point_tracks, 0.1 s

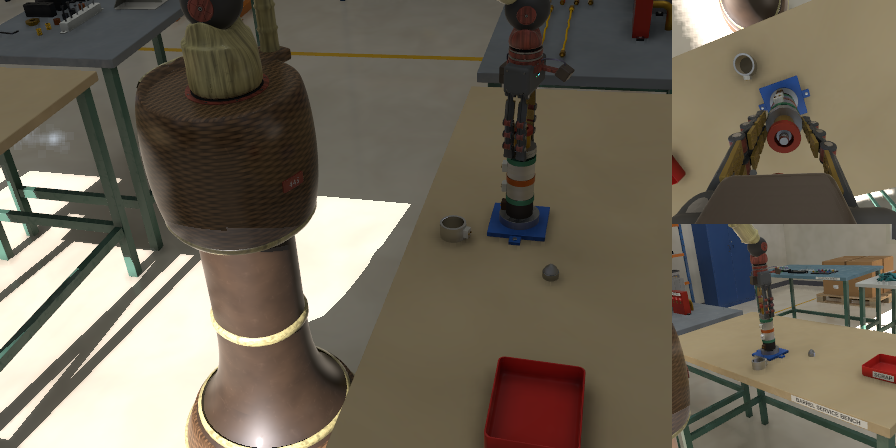R 377 -165 1606, 9 83 55, 55 -50 67, 56. Base. Camera 978, -9 -83 -55
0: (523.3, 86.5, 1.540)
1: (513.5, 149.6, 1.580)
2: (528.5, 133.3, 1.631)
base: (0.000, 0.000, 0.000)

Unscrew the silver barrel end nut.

0: (523.5, 86.5, 1.540)
1: (515.0, 151.1, 1.575)
2: (527.2, 131.8, 1.637)
